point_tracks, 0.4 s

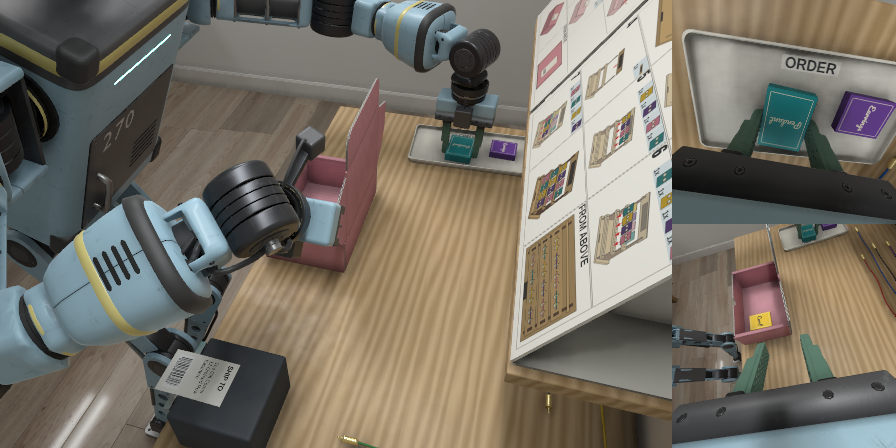R -28 -4 709, 25 5 97, 95 18 -25, 40. L 256 -156 1123, 3 73 68, 94 21 -27, 51. Base. Camera 682, -3 -73 -69
0: (282.3, 214.4, 0.593)
1: (292.0, 216.0, 0.717)
2: (335.7, 224.5, 0.701)
10: (467.2, 95.8, 1.041)
11: (476.7, 150.5, 1.113)
12: (442.2, 144.5, 1.132)
base: (0.000, 0.000, 0.000)

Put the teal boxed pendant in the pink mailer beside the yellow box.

10: (462.5, 69.7, 1.002)
11: (471.9, 128.1, 1.075)
12: (437.9, 122.5, 1.094)
